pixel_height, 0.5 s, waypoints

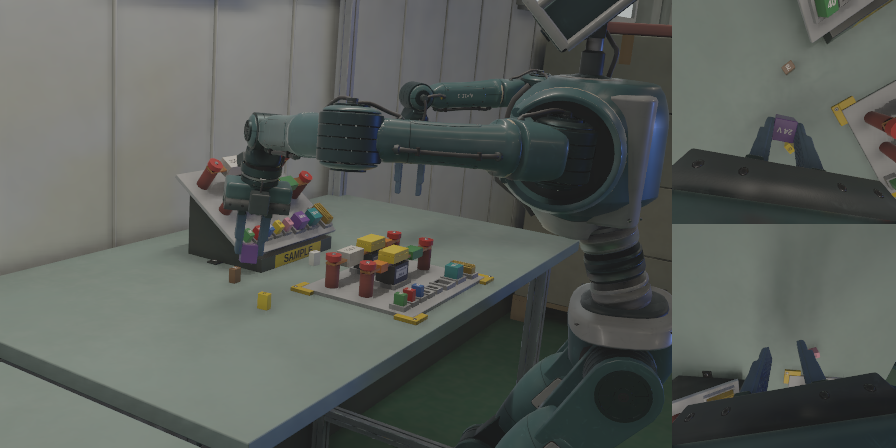R 187 353 1815, 0 100 0, 97 0 -26, 36. L -125 388 1375, -11 99 11, 98 9 20, 27. Base. Camera 480, 2 24 97, 100 -7 0

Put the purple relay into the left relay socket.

R407188127 L313226126488575495473 B500500500
